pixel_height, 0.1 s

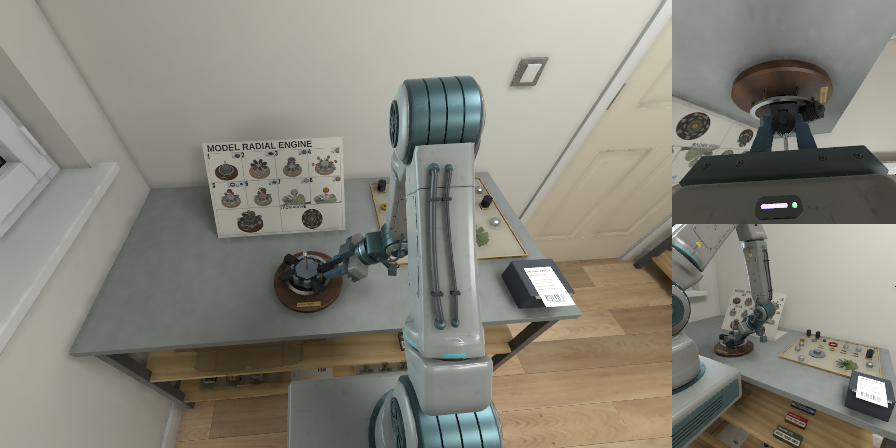R -15 686 455, -70 71 9, -14 0 -99, 28. Base. Head -5 48. Camera 768, 0 74 67, 100 0 0

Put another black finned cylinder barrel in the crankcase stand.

R330269076500500500472 B500500500
